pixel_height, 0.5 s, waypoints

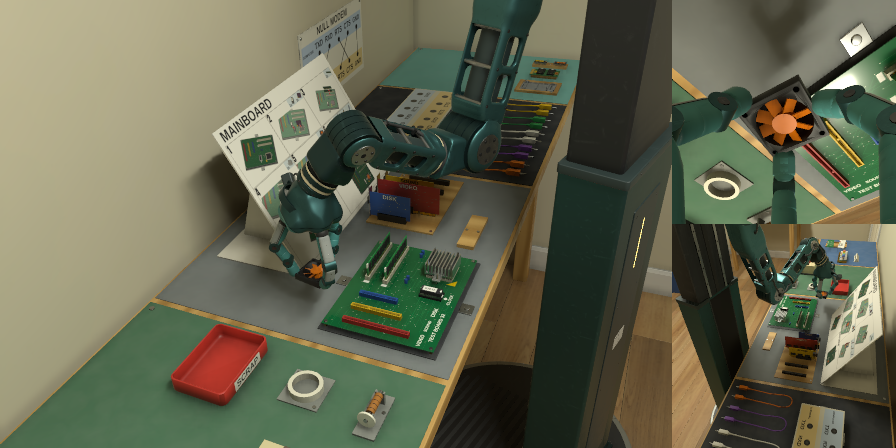R -77 642 868, -1 100 -1, 100 1 -9, 51, tips 0 -34 152, 27 15 151, -31 18 152. Base. Camera 723, -4 54 84, 100 7 0

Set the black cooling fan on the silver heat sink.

R403248080500485499485t500513496i490495497m517488494
